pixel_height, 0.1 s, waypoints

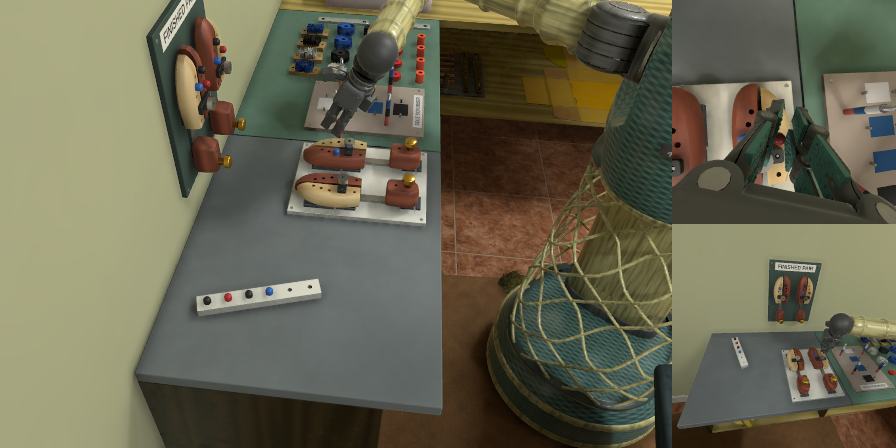R 10 851 1173, -37 91 20, 45 -1 89, 14. Base. Camera 953, 1 71 70, 100 -2 0

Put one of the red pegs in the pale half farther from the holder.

R334126089500499501486 B500500500
